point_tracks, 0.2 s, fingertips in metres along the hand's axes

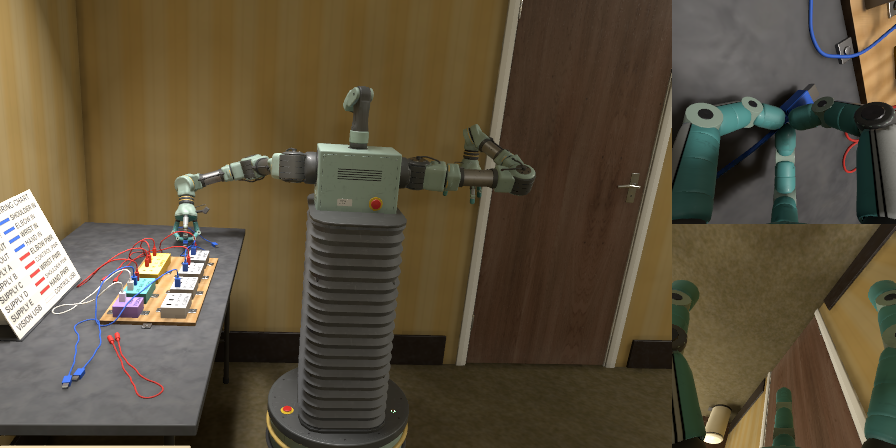R 515 -112 2146, -7 96 27, -9 -28 96, 142, tips 0 -82 147, 71 41 147, -71 41 147. L -590 68 2117, 6 96 -27, 22 -28 -93, 5, tips 0 13 131, 9 -3 133, -9 -4 132. Base. Camera 719, 7 -96 -27
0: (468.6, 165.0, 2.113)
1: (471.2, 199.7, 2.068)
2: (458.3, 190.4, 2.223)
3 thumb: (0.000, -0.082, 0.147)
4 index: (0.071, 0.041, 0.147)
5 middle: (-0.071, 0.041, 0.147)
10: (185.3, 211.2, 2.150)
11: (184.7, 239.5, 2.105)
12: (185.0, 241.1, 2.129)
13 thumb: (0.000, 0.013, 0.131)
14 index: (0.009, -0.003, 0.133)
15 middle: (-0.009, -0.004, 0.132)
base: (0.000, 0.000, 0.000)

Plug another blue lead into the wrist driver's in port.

0: (468.6, 165.1, 2.113)
1: (471.2, 199.7, 2.068)
2: (458.3, 190.4, 2.223)
10: (185.3, 205.9, 2.144)
11: (184.7, 234.5, 2.102)
12: (184.9, 235.8, 2.120)
13 thumb: (0.000, 0.012, 0.131)
14 index: (0.003, -0.001, 0.130)
15 middle: (-0.003, -0.002, 0.129)
